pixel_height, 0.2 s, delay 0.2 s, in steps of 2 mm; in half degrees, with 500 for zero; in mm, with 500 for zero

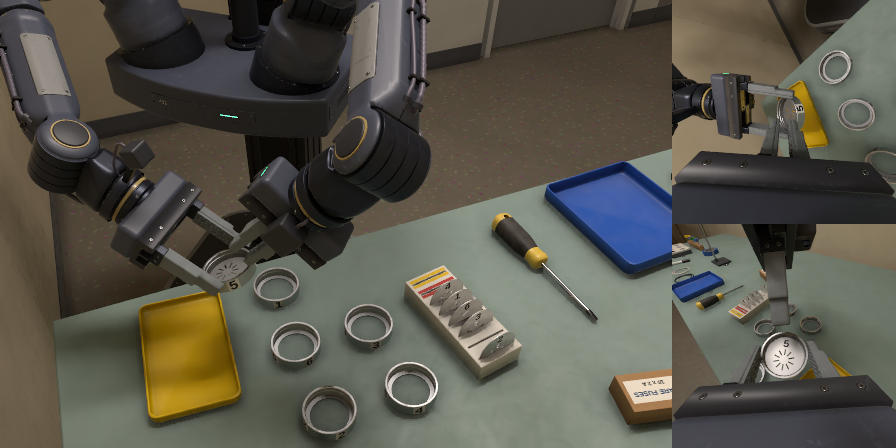R -135 541 527, 81 50 -29, -34 0 -94, 63. L -104 504 516, -64 73 22, 69 68 -24, 12. Camera 1491, 0 67 74, 100 1 0

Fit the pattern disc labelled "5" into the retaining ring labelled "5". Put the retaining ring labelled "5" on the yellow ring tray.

R225263475500500500490 L268230511500500500500
